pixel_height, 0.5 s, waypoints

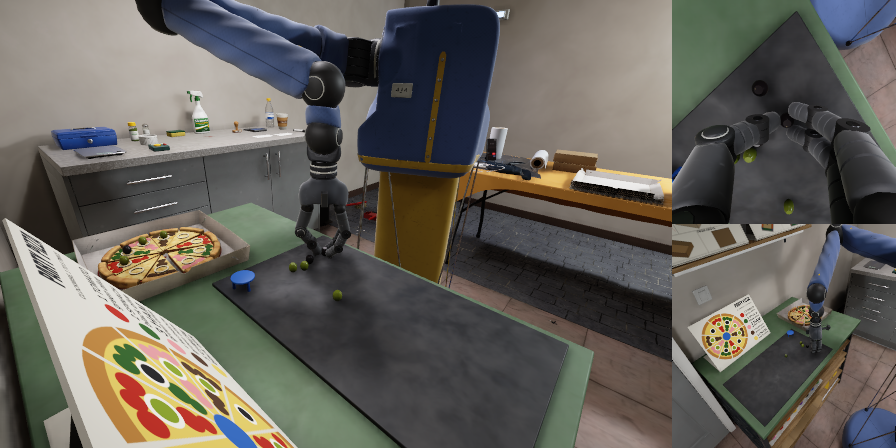R -24 362 674, 0 100 -1, 100 0 8, 8, tips 0 -16 176, 15 14 178, -15 15 177. Base. Camera 394, 1 41 91, 100 -2 0

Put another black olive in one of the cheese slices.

R307224086500503500496t500502500i500497499m500499499 B500500500
